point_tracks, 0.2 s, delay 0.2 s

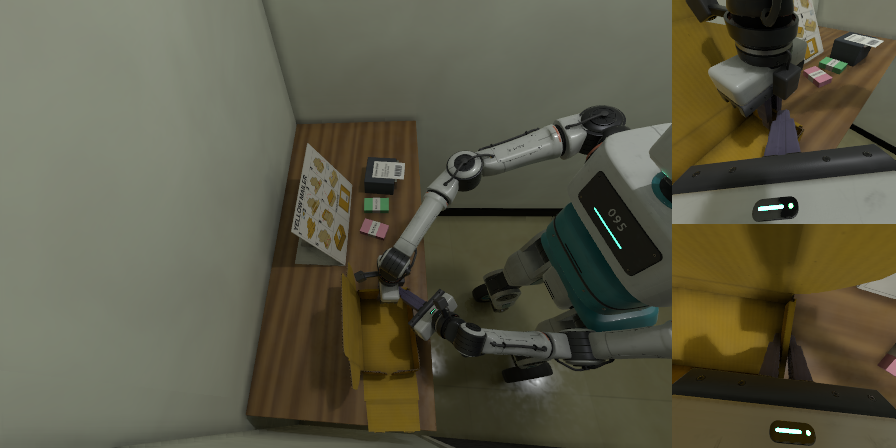R 142 225 1058, -2 50 87, -1 -87 50, 13. L 186 200 994, -49 -28 83, 72 -67 20, 0. Base. Camera 1061, -11 -49 -86
0: (385.4, 280.8, 0.954)
1: (380.1, 299.0, 1.050)
2: (379.2, 288.8, 1.066)
10: (426.2, 309.6, 0.895)
11: (399.7, 287.5, 0.996)
12: (395.1, 292.2, 0.992)
base: (0.000, 0.000, 0.000)

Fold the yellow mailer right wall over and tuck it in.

0: (384.4, 281.3, 0.955)
1: (379.3, 298.6, 1.053)
2: (378.6, 289.7, 1.067)
10: (424.6, 311.3, 0.913)
11: (400.0, 290.5, 1.018)
12: (394.9, 295.9, 1.013)
